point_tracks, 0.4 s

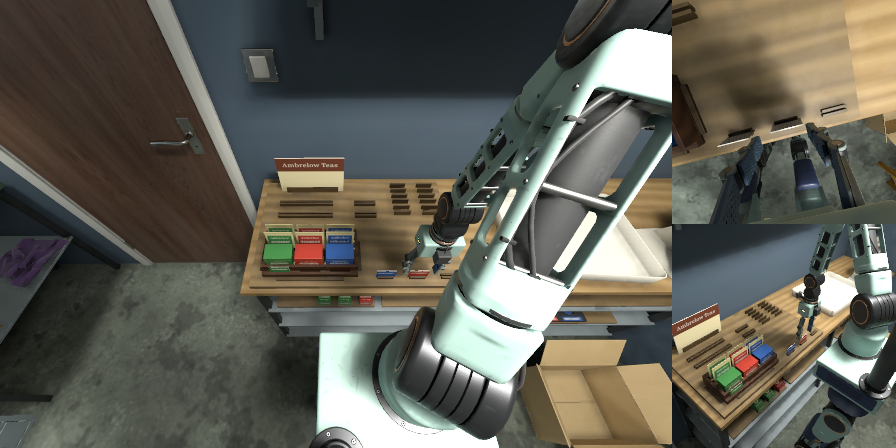R 248 127 746, 0 57 82, 100 0 0, 76. Base. Head 0 55. Camera 1581, 0 -57 -82
0: (433.6, 246.5, 0.647)
1: (404.0, 267.1, 0.746)
2: (437.2, 267.0, 0.746)
base: (0.000, 0.000, 0.000)
head: (-0.001, 0.960)

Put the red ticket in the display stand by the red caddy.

0: (435.7, 246.9, 0.651)
1: (406.1, 267.3, 0.749)
2: (439.2, 267.2, 0.749)
